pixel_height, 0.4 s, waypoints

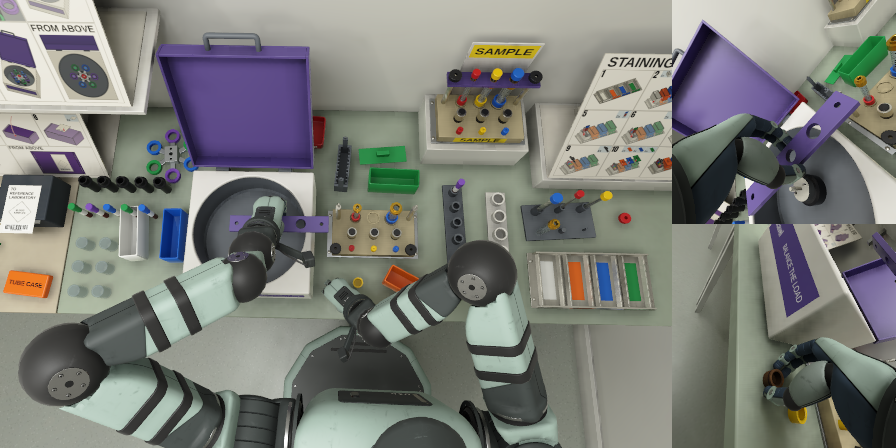R 3 1018 81, 3 100 3, -69 0 72, 22, tips 12 21 105, 20 56 105, 5 55 105, -8 36 47. L -113 833 214, 1 100 -1, -2 -1 -100, 27, tips 12 -18 104, 19 -58 105, 5 -58 105, -8 -36 46. Base. Camera 1036, 0 97 25, 100 0 0

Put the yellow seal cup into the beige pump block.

R337297019500500500507t500497500i500503500m500505500r500498506 L278222203500500500485t501483496i499508498m500509497r500500500
